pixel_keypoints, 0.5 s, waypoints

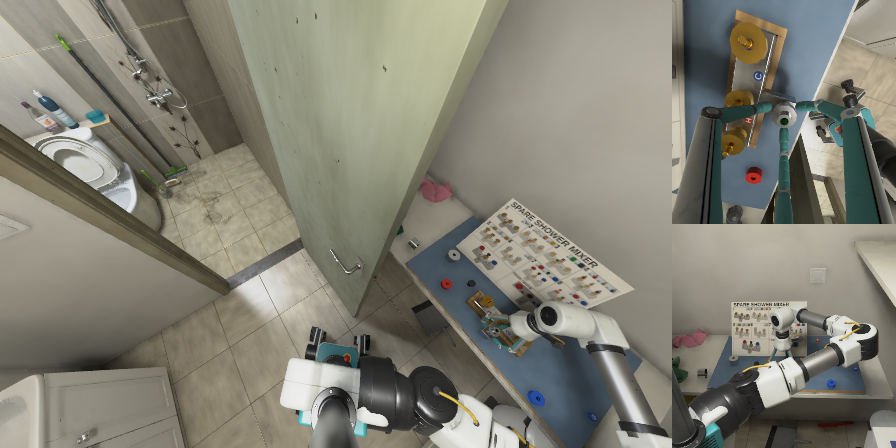R 571 386 809, 0 51 86, -93 31 -18, 43, tips 0 -28 199, 24 14 199, -24 14 199. Base. Camera 1831, -1 -51 -86

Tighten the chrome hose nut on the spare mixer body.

R678652500651641516661675484t500500500i500500500m501500500 B500500500
